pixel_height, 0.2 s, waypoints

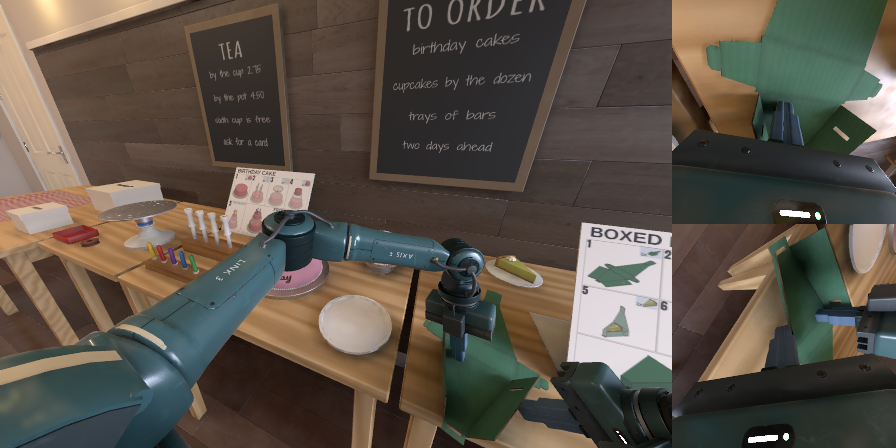R 291 386 200, -33 78 53, -43 -62 66, 0. L 248 416 317, 14 98 -13, 75 -19 -64, 0. Base. Head 32 23. Camera 431, 0 39 92, 100 0 0

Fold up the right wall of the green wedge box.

R502390039502500501500 L457354009498500499501 B500500500
